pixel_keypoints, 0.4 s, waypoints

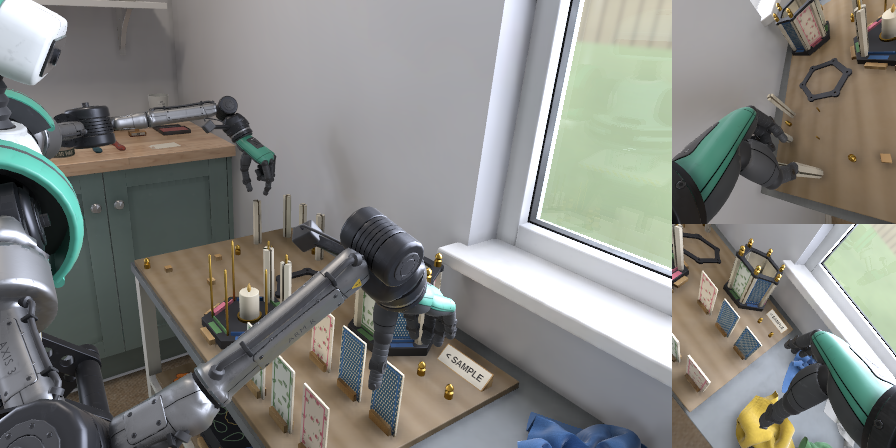R 78 163 662, -5 92 40, 56 -30 77, 96, tips 15 -12 123, 21 106 124, 4 106 125, -13 107 122, -28 104 102. L -207 -93 1398, -5 92 38, -91 -20 37, 20, tips 15 -22 124, 16 -72 125, 6 -43 74, -10 -41 66, -21 -39 59. Base. Camera 637, 4 -92 -38

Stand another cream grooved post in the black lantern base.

R571567500t500500500i500500500m500500500r500500500l500500500 L421386519415449519428453519t500500500i500500499m500500500r500500500l500500500 B500500500
